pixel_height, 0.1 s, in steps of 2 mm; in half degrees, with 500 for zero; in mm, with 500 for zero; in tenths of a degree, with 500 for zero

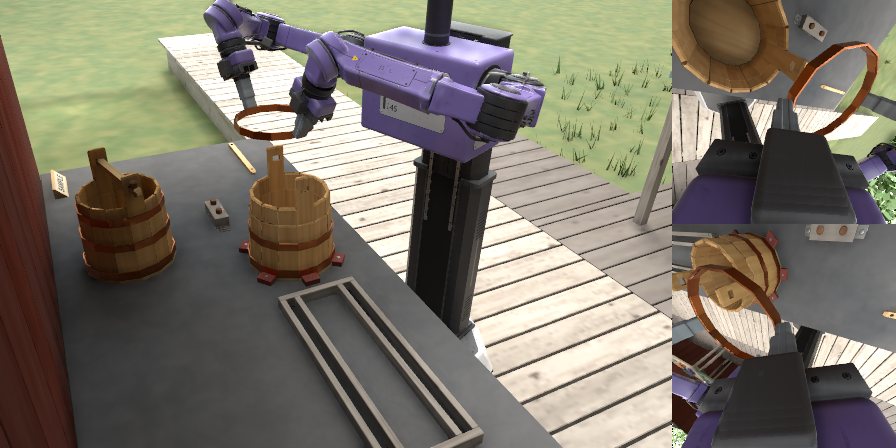R -202 506 1370, 29 90 -34, -57 44 69, 0. L -70 506 1210, -29 89 35, -57 -45 69, 0. Base. Camera 1595, 1 52 85, 100 -1 0

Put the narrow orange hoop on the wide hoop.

R258112544498511499500 L302142544501511500500
